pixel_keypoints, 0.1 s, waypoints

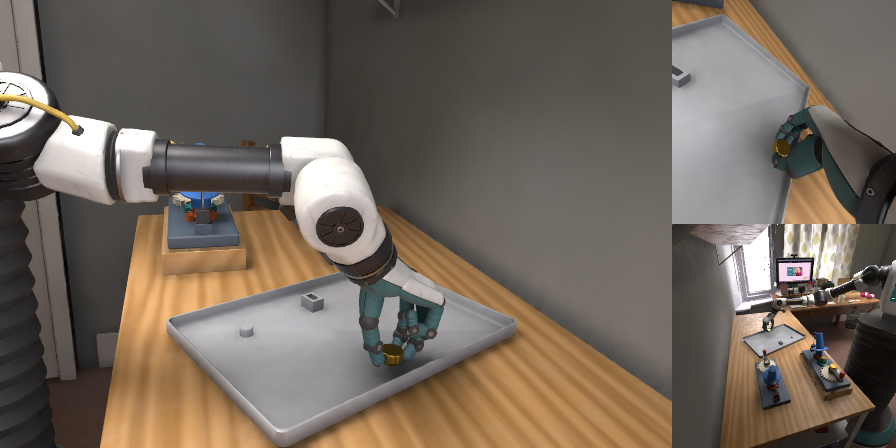R 65 151 624, -4 96 29, 80 -14 58, 21, tips 16 28 124, 24 64 125, 6 65 126, -10 40 61, -21 39 55. Base. Camera 354, 4 -96 -29

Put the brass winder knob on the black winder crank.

R561493494545642500562634487t501517495i499492497m500491497r500501498l500500498 B500500500
